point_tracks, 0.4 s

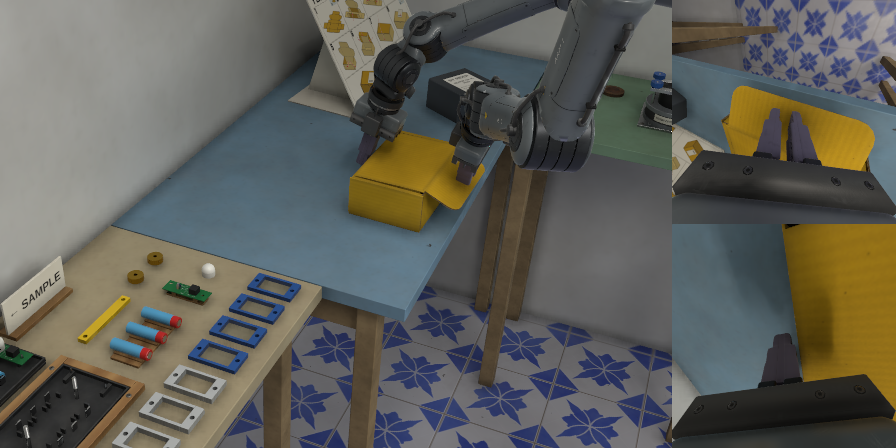R 56 -134 1769, -28 74 61, 87 46 -17, 0. L 249 -97 1688, -5 53 85, -49 73 -48, 14. Base. Camera 913, 4 -84 -54
0: (381.6, 106.1, 1.696)
1: (358.7, 153.4, 1.771)
2: (367.5, 157.9, 1.767)
10: (477.5, 133.6, 1.586)
11: (462.0, 178.4, 1.680)
12: (469.3, 166.0, 1.696)
base: (0.000, 0.000, 0.000)

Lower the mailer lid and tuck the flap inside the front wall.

0: (383.2, 107.2, 1.695)
1: (360.2, 154.5, 1.770)
2: (369.0, 159.0, 1.767)
10: (500.4, 136.6, 1.572)
11: (483.0, 181.7, 1.666)
12: (489.7, 169.0, 1.682)
